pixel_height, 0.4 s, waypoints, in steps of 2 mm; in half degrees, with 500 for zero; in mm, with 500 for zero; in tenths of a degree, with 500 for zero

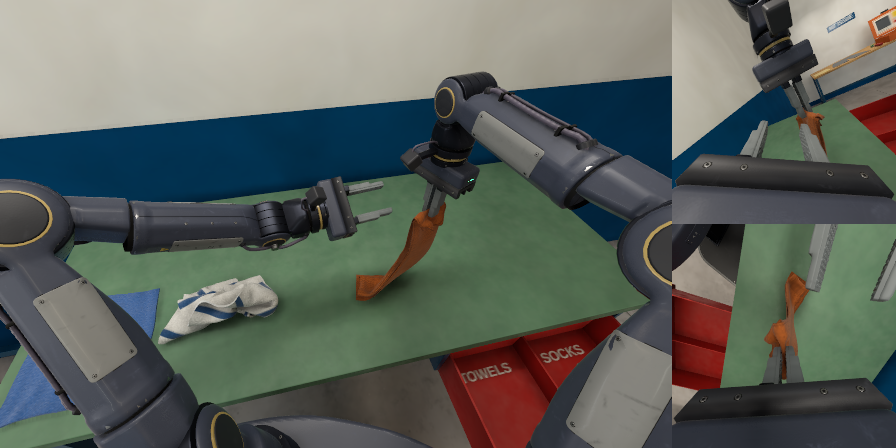R 194 405 446, 0 100 0, -57 0 82, 6. L 90 383 449, 94 1 33, 28 53 -80, 45. Base. Camera 1502, 0 71 70, 100 0 0

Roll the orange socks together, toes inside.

R427200556500507499498 L379196562486499494500 B500500500
